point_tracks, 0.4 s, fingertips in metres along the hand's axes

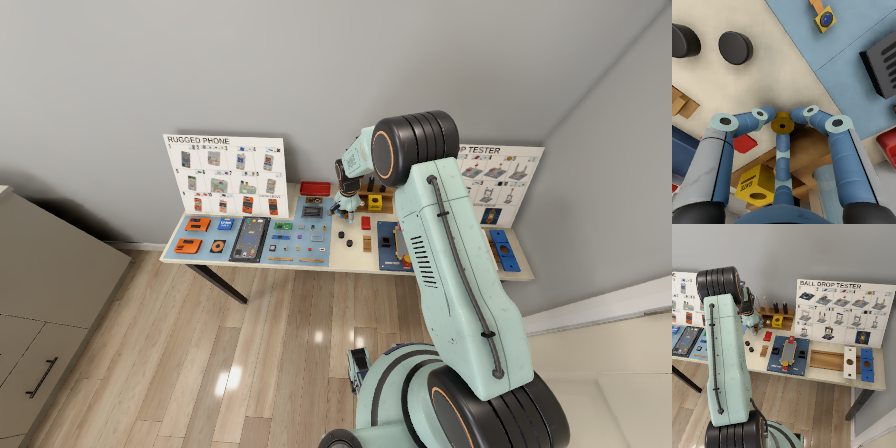R 43 -31 891, 0 54 84, -29 -80 52, 25, tips 0 -20 147, 14 9 146, -22 11 146. Base. Camera 744, 0 -55 -84
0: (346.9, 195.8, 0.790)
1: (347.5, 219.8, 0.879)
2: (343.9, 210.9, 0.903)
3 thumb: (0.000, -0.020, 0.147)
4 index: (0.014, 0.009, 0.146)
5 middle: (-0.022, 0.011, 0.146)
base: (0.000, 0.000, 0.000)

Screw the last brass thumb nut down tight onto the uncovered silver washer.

0: (346.7, 195.3, 0.788)
1: (346.6, 217.5, 0.882)
2: (344.5, 212.2, 0.896)
3 thumb: (0.000, -0.006, 0.140)
4 index: (-0.003, -0.003, 0.135)
5 middle: (-0.004, 0.003, 0.138)
